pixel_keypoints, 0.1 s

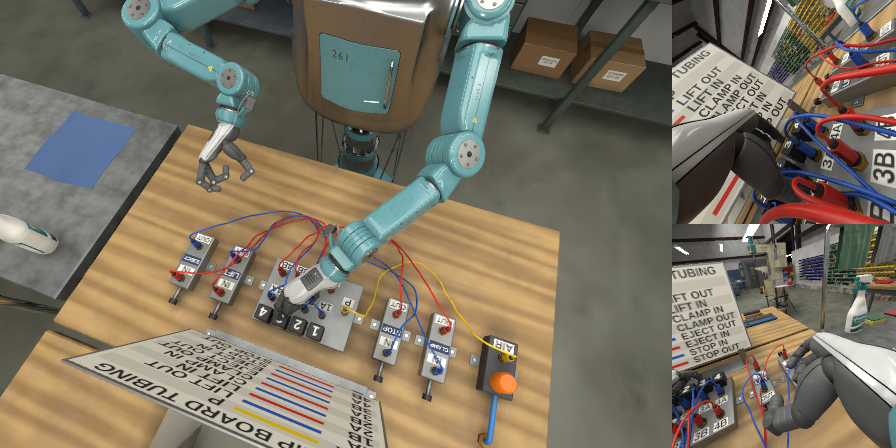R -230 -80 713, 34 88 34, -89 41 -17, 28, tips 16 17 107, 16 77 108, 6 43 74. L -90 187 720, -22 67 71, 80 -29 52, 49, tips 15 -3 124, 15 -90 125, 6 -43 74. Base. Camera 806, 0 -42 -91

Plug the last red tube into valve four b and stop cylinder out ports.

R371367500406440499388450501t500499499i500501501m500500500 L465578503t500500499i500500501m500500500 B500500500
